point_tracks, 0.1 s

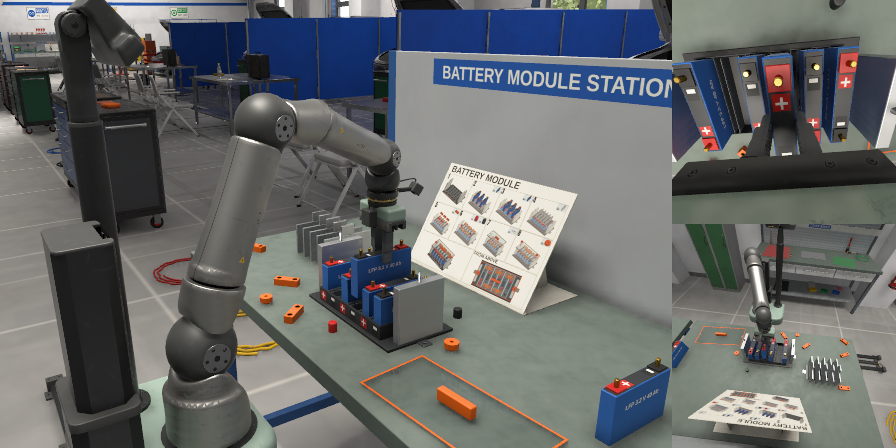R 102 70 1352, 2 95 31, 52 25 -81, 27. Base. Camera 634, -2 -95 -31
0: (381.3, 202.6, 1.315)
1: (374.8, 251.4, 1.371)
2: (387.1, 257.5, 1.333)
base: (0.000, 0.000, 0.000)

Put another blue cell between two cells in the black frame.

0: (381.7, 206.2, 1.317)
1: (378.6, 256.5, 1.361)
2: (383.8, 259.2, 1.345)
